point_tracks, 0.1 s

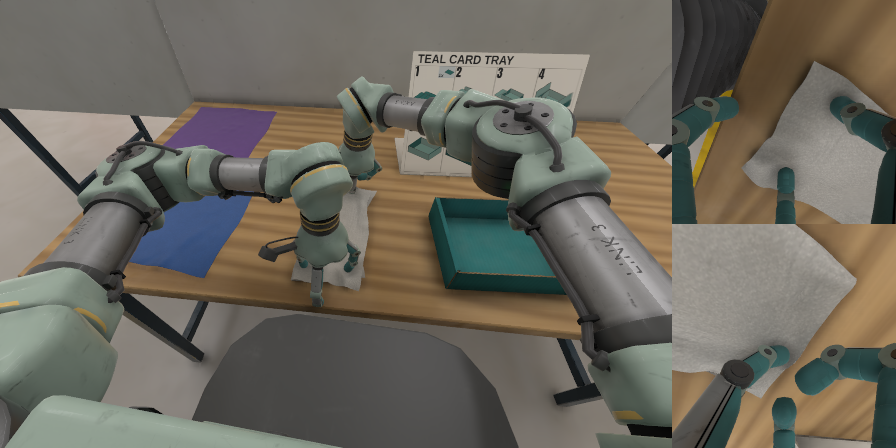R 43 -97 698, -1 52 85, 14 -84 52, 11, tips 0 -3 148, 16 9 108, -17 10 109. L -24 102 525, 0 69 72, -79 -44 43, 88, tips 0 53 147, 45 -26 147, -46 -24 147. Base. Head 9 49. Camera 1279, 0 -66 -75
0: (355.2, 151.6, 0.596)
1: (350.9, 190.7, 0.690)
2: (352.3, 181.5, 0.706)
3: (0.000, -0.003, 0.148)
4: (0.016, 0.009, 0.108)
5: (-0.017, 0.010, 0.109)
10: (320.2, 234.6, 0.438)
11: (302.4, 261.2, 0.548)
12: (345.0, 290.0, 0.502)
13: (0.000, 0.053, 0.147)
14: (0.045, -0.026, 0.147)
15: (-0.046, -0.024, 0.147)
base: (0.000, 0.000, 0.000)
head: (0.149, 0.849)

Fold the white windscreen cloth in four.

0: (357.3, 149.4, 0.607)
1: (352.4, 186.8, 0.705)
2: (353.6, 178.0, 0.719)
3: (0.000, 0.000, 0.146)
4: (0.016, 0.009, 0.109)
10: (320.2, 236.7, 0.444)
11: (302.4, 264.0, 0.551)
12: (343.6, 292.1, 0.506)
13: (0.000, 0.052, 0.147)
15: (-0.042, -0.024, 0.148)
head: (0.152, 0.850)
